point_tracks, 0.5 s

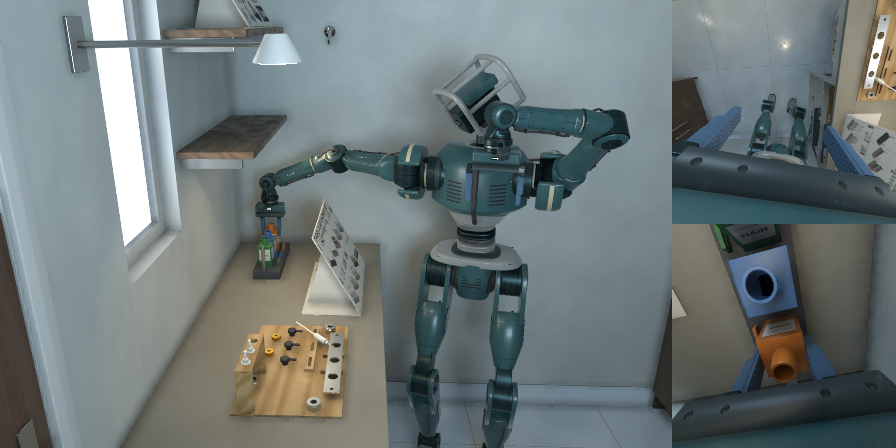R -255 34 2238, 1 94 34, -100 0 5, 49. L 397 -66 1426, 1 94 34, -95 -10 31, 110. Base. Camera 1683, -1 -94 -34
0: (269.1, 202.7, 2.198)
1: (279.4, 231.5, 2.237)
2: (262.0, 231.5, 2.240)
10: (496.1, 150.2, 1.386)
11: (465.9, 194.8, 1.446)
12: (519.0, 199.2, 1.406)
base: (0.000, 0.000, 0.000)

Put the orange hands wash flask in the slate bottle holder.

0: (269.2, 203.8, 2.199)
1: (281.1, 232.6, 2.238)
2: (260.5, 232.6, 2.242)
10: (496.1, 150.2, 1.386)
11: (466.0, 194.8, 1.446)
12: (519.0, 199.2, 1.406)
